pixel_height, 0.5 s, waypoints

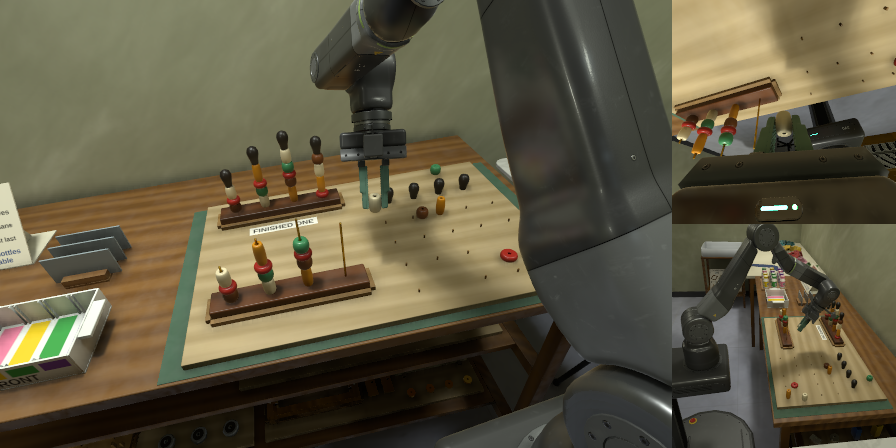R 36 372 534, -2 87 -50, 100 0 -4, 22. Base. Camera 533, -6 61 79, 100 9 0

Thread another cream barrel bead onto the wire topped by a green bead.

R315198203499481500496
